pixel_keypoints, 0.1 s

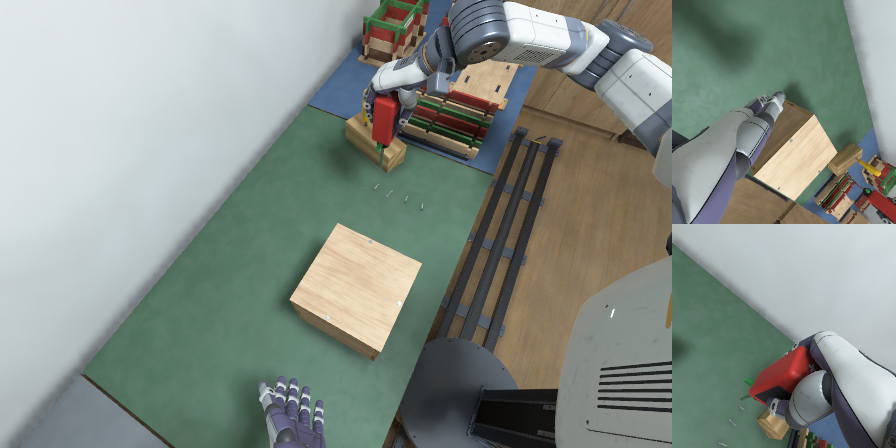R 102 -207 627, 3 47 88, -90 -38 23, 36, tips 15 23 124, 20 74 125, 3 73 126, -12 65 122, -27 68 109. L -34 200 450, 31 -76 57, 38 -44 -81, 30, tips 55 -104 75, 27 -144 97, 4 -154 102, -18 -145 97, -40 -123 85. Base. Camera 773, -3 -47 -88

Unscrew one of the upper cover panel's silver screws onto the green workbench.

R558251395560346419538340409t504538484i500474492m501485495r500500500l500500500 L440854500482706495470711503t501500500i500500500m500501500r500500500l500499499 B500500500
